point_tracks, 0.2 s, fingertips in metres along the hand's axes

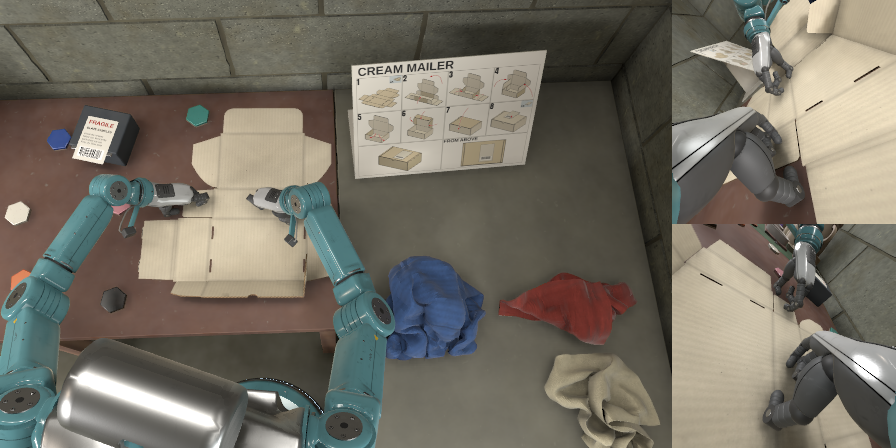R -153 -25 1471, 0 32 95, -87 -47 16, 26, tips 16 19 106, 17 75 108, 6 44 74. L -355 -37 1476, 10 29 95, -94 33 0, 25, tips 16 -19 106, 16 -75 107, 6 -43 74. Base. Camera 1384, 0 -32 -95
0: (266.1, 194.8, 1.357)
1: (279.5, 217.3, 1.467)
2: (263.3, 208.4, 1.474)
3 thumb: (0.016, 0.019, 0.106)
4 index: (0.017, 0.075, 0.108)
5 middle: (0.006, 0.044, 0.074)
10: (170.3, 191.0, 1.362)
11: (179.2, 210.8, 1.476)
12: (196.9, 204.7, 1.476)
13 thumb: (0.016, -0.019, 0.106)
14 index: (0.016, -0.075, 0.107)
15 middle: (0.006, -0.043, 0.074)
base: (0.000, 0.000, 0.000)

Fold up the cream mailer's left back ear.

0: (266.4, 196.0, 1.364)
1: (279.9, 218.4, 1.474)
2: (263.6, 209.5, 1.482)
3 thumb: (0.016, 0.018, 0.107)
4 index: (0.017, 0.076, 0.108)
5 middle: (0.007, 0.044, 0.074)
10: (173.5, 191.4, 1.365)
11: (182.1, 211.3, 1.479)
12: (199.9, 205.1, 1.479)
14 index: (0.016, -0.075, 0.108)
